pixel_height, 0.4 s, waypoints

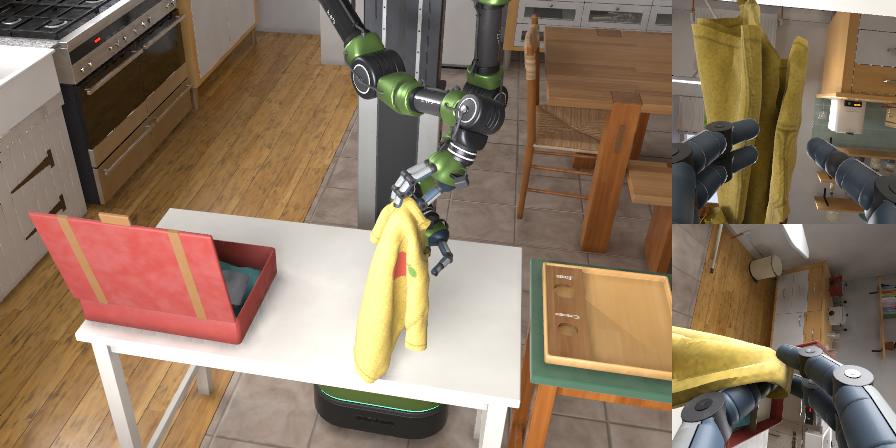R 117 779 1236, -85 41 -34, -41 -91 -7, 0, tips 0 -5 144, 12 3 147, -12 2 145. L 191 1033 1339, -23 23 -95, 97 0 -23, 37, tips 0 26 144, 12 -27 146, -12 -27 146. Base. Camera 1232, -1 56 83, 100 1 0

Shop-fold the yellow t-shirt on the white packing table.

R398199454500500500500t500528481i500475485m500479488 L422284201493500501505t500504501i500499501m500499501 B500500500
